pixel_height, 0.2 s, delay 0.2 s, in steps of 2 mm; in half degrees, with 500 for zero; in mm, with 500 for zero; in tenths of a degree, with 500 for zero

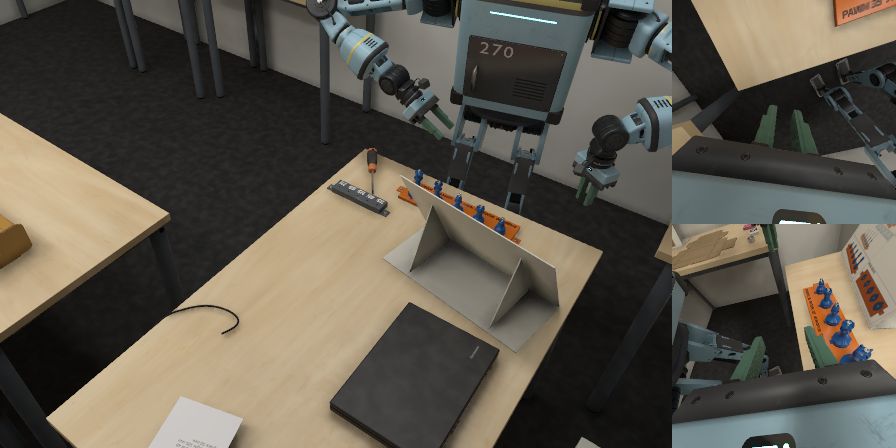R 323 986 1443, 71 50 -50, -58 0 -82, 56. L 674 1033 1195, 0 100 1, -39 -1 92, 21. Base. Camera 1898, 0 69 73, 100 0 0

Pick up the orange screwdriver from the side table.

R443121459479509471500 L584197432 B500500500
